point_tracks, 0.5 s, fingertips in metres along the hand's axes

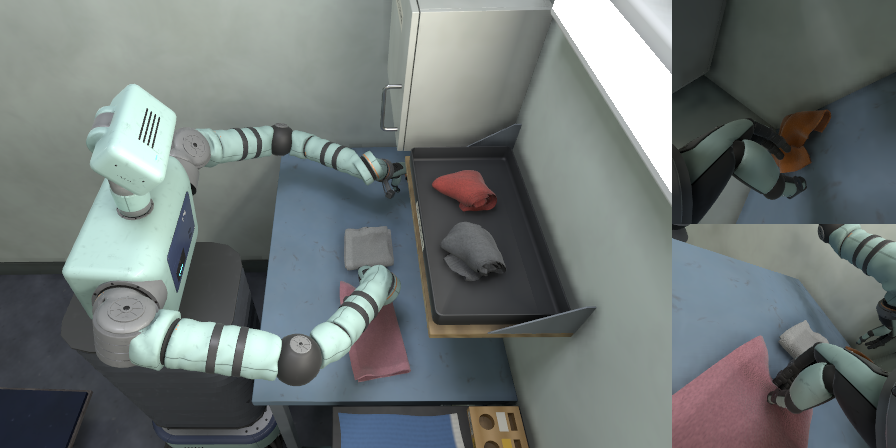R 78 177 1215, 3 63 78, -15 -76 63, 3, tips 12 28 105, 17 43 105, 4 44 105. L 205 -120 1358, 22 48 85, -74 65 -17, 36, tips 13 -15 104, 18 -63 105, 3 -63 105. Base. Camera 1072, -2 -63 -77
0: (365.0, 263.6, 1.122)
1: (364.8, 292.2, 1.208)
2: (363.1, 284.9, 1.222)
3 thumb: (0.012, 0.028, 0.105)
4 index: (0.017, 0.043, 0.105)
5 middle: (0.004, 0.044, 0.105)
10: (398.6, 159.5, 1.256)
11: (396.1, 189.2, 1.353)
12: (409.2, 177.5, 1.363)
13 thumb: (0.013, -0.015, 0.104)
14 index: (0.018, -0.063, 0.105)
15 middle: (0.003, -0.063, 0.105)
base: (0.000, 0.000, 0.000)

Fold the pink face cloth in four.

0: (365.1, 265.3, 1.122)
1: (364.6, 293.3, 1.209)
2: (363.2, 286.9, 1.221)
3 thumb: (0.016, 0.058, 0.091)
4 index: (0.016, 0.026, 0.096)
5 middle: (0.004, 0.034, 0.100)
10: (398.9, 159.7, 1.256)
11: (396.3, 189.2, 1.353)
12: (409.4, 177.6, 1.363)
